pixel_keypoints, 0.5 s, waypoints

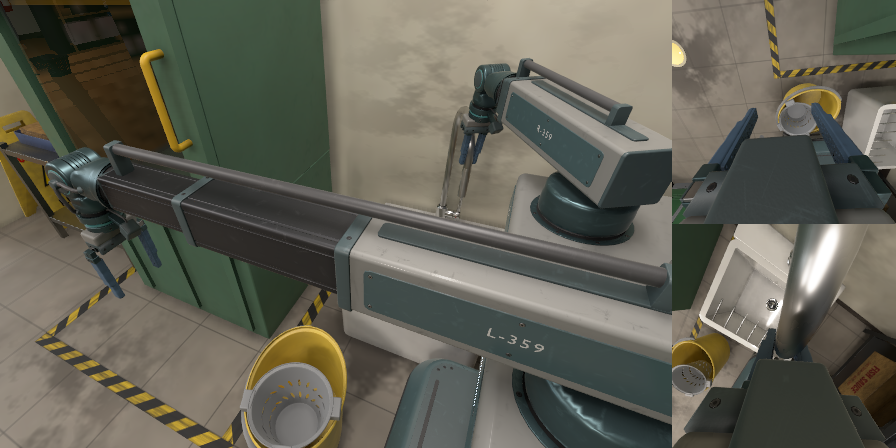R 384 -187 1015, 3 69 72, 100 -5 0, 24. L -401 105 708, 5 79 61, 44 -57 69, 80. Camera 1200, -5 -79 -61

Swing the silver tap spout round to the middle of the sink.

R616347509603399515615400509 L276507500
